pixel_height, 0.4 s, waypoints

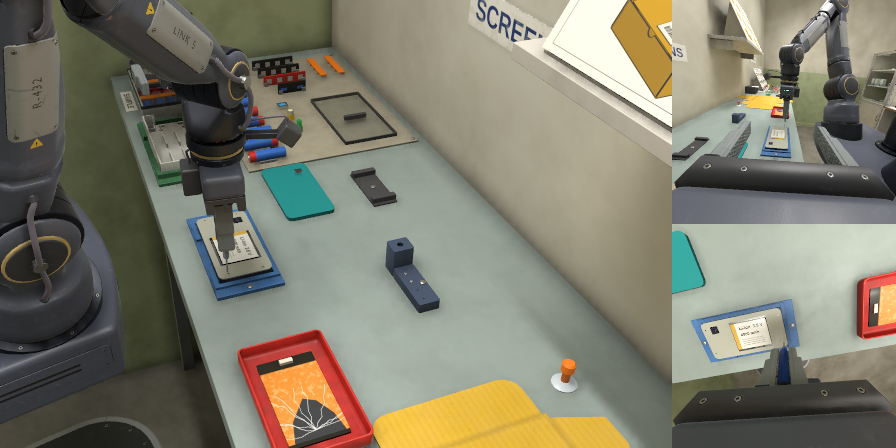R -136 560 764, 0 100 0, 25 0 -97, 12. L -237 477 1053, 37 0 -93, -93 0 -37, 94. Base. Camera 640, 1 58 82, 100 -1 0

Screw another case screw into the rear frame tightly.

R223235081500394500488 L178080164 B500500500
